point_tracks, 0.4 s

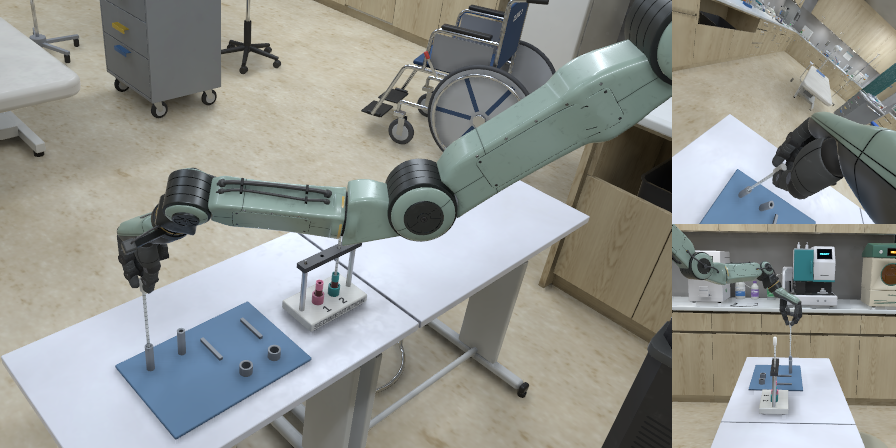R -337 99 1191, -10 82 56, -67 -47 57, 3, tips 19 44 149, 31 67 150, 8 65 149, -14 45 76. Camera 1742, 9 -82 -56
0: (139.0, 222.8, 1.124)
1: (146.6, 282.5, 1.184)
2: (139.9, 275.8, 1.197)
3: (0.019, 0.044, 0.149)
4: (0.031, 0.067, 0.150)
5: (0.008, 0.065, 0.149)
6: (-0.014, 0.045, 0.076)

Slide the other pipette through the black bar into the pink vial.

0: (137.4, 197.6, 1.096)
1: (144.9, 259.6, 1.157)
2: (138.9, 253.8, 1.169)
3: (0.020, 0.048, 0.148)
4: (0.030, 0.063, 0.149)
5: (0.008, 0.064, 0.149)
